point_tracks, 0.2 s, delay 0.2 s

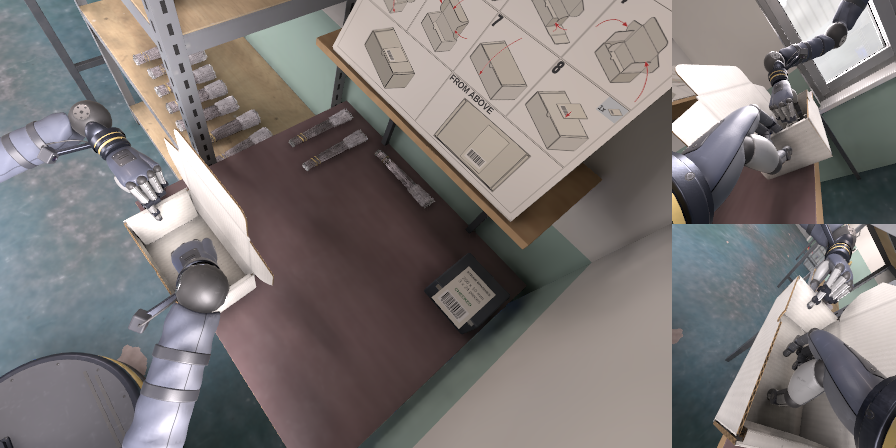R -277 105 736, -4 41 91, -58 -75 31, 39, tips 15 9 125, 15 84 125, 6 43 74, -10 40 66, -21 39 59. L -377 -24 749, 29 80 53, -67 -22 71, 0, tips 14 -40 121, 15 -65 126, 7 -45 64, -10 -43 57, -22 -42 51. Base. Camera 1528, 13 -46 -88
0: (178.6, 254.9, 0.627)
1: (206.0, 286.2, 0.727)
2: (192.6, 263.0, 0.745)
3: (0.015, 0.009, 0.125)
4: (0.015, 0.084, 0.125)
5: (0.006, 0.043, 0.074)
6: (-0.010, 0.040, 0.066)
7: (-0.021, 0.039, 0.059)
10: (117.7, 160.1, 0.686)
11: (151.5, 210.6, 0.756)
12: (154.5, 212.5, 0.741)
13: (0.014, -0.040, 0.121)
14: (0.015, -0.065, 0.126)
15: (0.007, -0.045, 0.064)
16: (-0.010, -0.043, 0.057)
17: (-0.022, -0.042, 0.051)
base: (0.000, 0.000, 0.000)

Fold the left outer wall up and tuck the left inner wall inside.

0: (181.3, 259.1, 0.641)
1: (207.9, 291.2, 0.738)
2: (194.1, 267.6, 0.759)
3: (0.018, 0.006, 0.125)
4: (0.017, 0.084, 0.126)
10: (118.5, 159.8, 0.689)
11: (152.8, 210.8, 0.755)
12: (155.6, 212.4, 0.741)
13: (0.022, -0.067, 0.108)
14: (0.022, -0.029, 0.107)
15: (0.007, -0.045, 0.063)
